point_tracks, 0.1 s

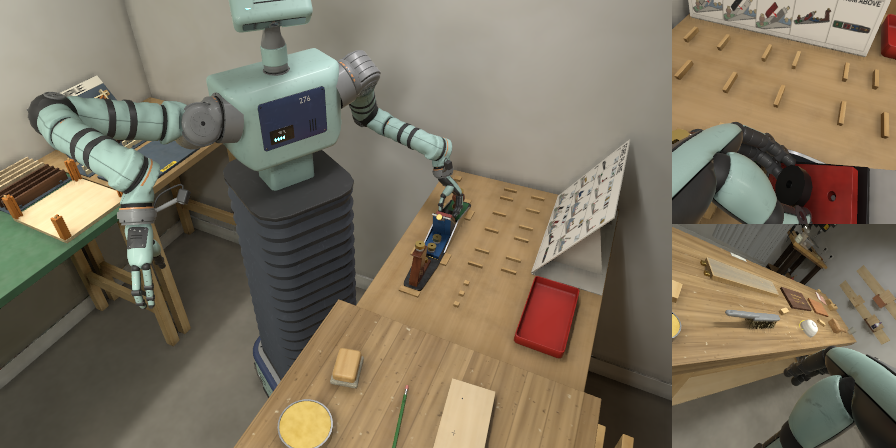R -334 109 935, 5 77 63, 2 63 -77, 81, tips 13 -10 103, 18 89 104, 3 90 105. L 356 -39 1613, -29 96 -3, -85 -27 -45, 34, tips 9 -15 104, 21 -64 106, 5 -58 105. Base. Camera 1081, -5 -77 -63
0: (134.5, 232.5, 0.859)
1: (160.8, 263.2, 0.974)
2: (146.8, 302.6, 0.896)
3: (0.013, -0.010, 0.103)
4: (0.018, 0.089, 0.104)
5: (0.003, 0.090, 0.105)
10: (457.5, 174.7, 1.616)
11: (440.4, 208.3, 1.601)
12: (453.1, 213.1, 1.625)
13: (0.009, -0.015, 0.104)
14: (0.021, -0.064, 0.106)
15: (0.005, -0.058, 0.105)
base: (0.000, 0.000, 0.000)

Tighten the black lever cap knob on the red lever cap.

0: (134.6, 232.4, 0.859)
1: (160.9, 263.0, 0.974)
2: (147.0, 302.5, 0.896)
10: (457.3, 175.4, 1.616)
11: (441.6, 209.7, 1.611)
12: (450.8, 212.8, 1.614)
13: (0.014, -0.037, 0.099)
14: (0.019, -0.052, 0.104)
15: (0.005, -0.050, 0.102)
